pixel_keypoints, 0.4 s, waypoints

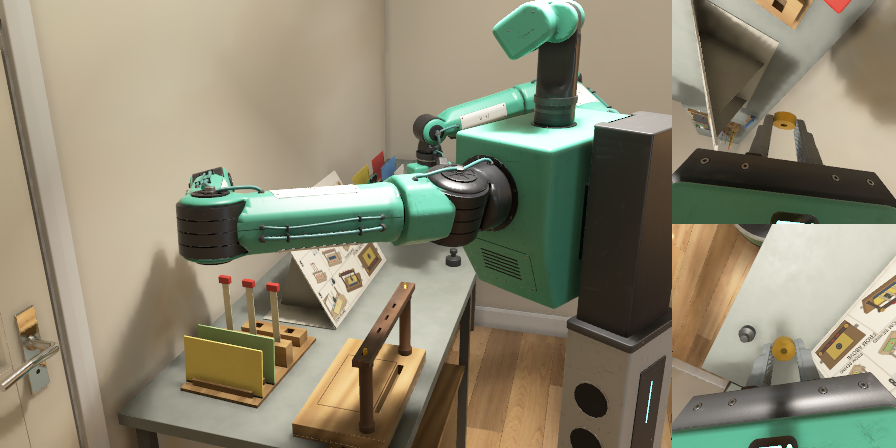R 244 -44 1817, 3 94 35, -91 16 -38, 28. L -232 33 1557, 8 51 86, -100 7 5, 28. Base. Camera 802, -3 -94 -35

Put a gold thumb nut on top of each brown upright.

R593381490594447488588449494 L384447488391491488400490489 B500500500
